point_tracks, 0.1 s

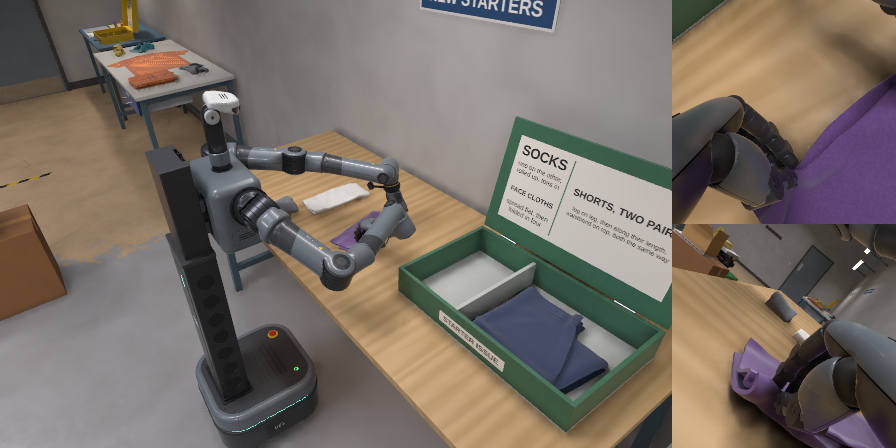R 98 64 1755, -24 61 76, -67 -67 33, 1, tips 15 43 121, 25 61 125, 6 60 125, -13 54 121. L 209 -12 1856, -24 61 76, -67 -67 32, 0, tips 17 -42 122, 25 -58 125, 6 -57 125, -13 -51 121. Base. Camera 1076, -6 -83 -56
0: (370.9, 220.5, 1.664)
1: (363.1, 242.0, 1.751)
2: (359.4, 238.2, 1.758)
3: (0.015, 0.043, 0.121)
4: (0.025, 0.061, 0.125)
5: (0.006, 0.060, 0.125)
6: (-0.013, 0.054, 0.121)
10: (398.1, 200.4, 1.766)
11: (386.0, 218.3, 1.860)
12: (389.6, 221.7, 1.853)
13: (0.017, -0.042, 0.122)
14: (0.025, -0.058, 0.125)
15: (0.006, -0.057, 0.125)
16: (-0.013, -0.051, 0.121)
base: (0.000, 0.000, 0.000)

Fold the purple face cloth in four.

0: (370.8, 220.6, 1.665)
1: (363.1, 242.0, 1.752)
2: (359.4, 238.4, 1.759)
3: (0.022, 0.074, 0.103)
4: (0.023, 0.036, 0.113)
5: (0.006, 0.046, 0.119)
10: (398.2, 200.1, 1.767)
11: (386.2, 217.8, 1.862)
12: (389.8, 221.2, 1.855)
13: (0.023, -0.077, 0.101)
14: (0.023, -0.033, 0.113)
15: (0.006, -0.045, 0.119)
